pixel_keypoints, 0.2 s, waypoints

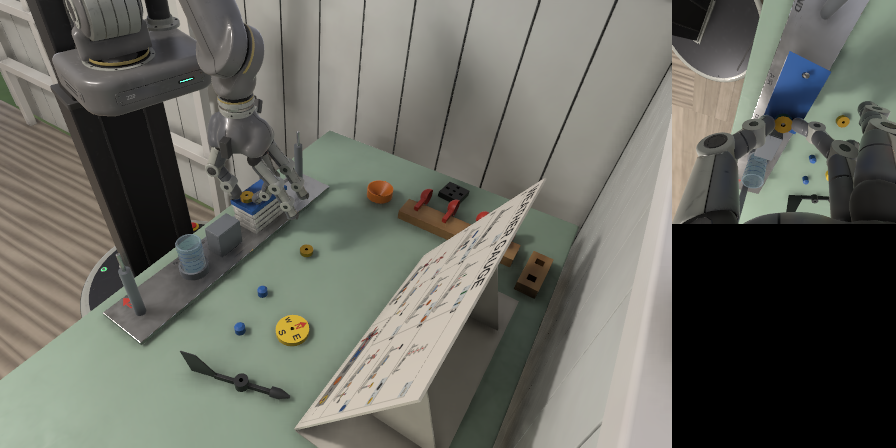R -172 -62 891, -4 73 68, 97 20 -16, 21, tips 0 -24 175, 30 103 173, 0 20 178, -30 102 173. Base. Camera 665, 4 -74 -68

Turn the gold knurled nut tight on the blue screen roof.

R404371500406446504416455497t500512496i500496502m500484494r500494503 B500500500
